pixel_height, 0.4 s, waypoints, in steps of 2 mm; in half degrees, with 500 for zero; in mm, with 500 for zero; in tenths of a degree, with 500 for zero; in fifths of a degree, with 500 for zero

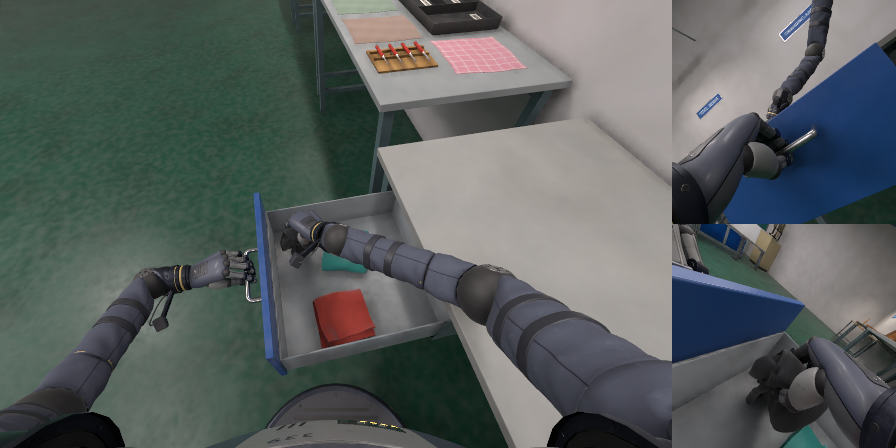R -115 698 458, -26 94 20, -59 -32 74, 18, tips 16 28 125, 21 62 125, 4 60 126, -13 55 122, -28 56 109. L -210 668 313, 75 65 16, -63 76 -16, 0, tips 16 -42 123, 20 -50 124, 4 -47 122, -11 -50 121, -26 -60 109. Base. Head 0 54. Camera 1371, 0 81 59, 100 0 0

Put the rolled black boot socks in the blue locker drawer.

R297246331495500496485t499503499i500499500m500500500r500499500l500501500 L250278353500500500500t513464478i499519489m500503498r499503498l500500500 B500500500 E500499
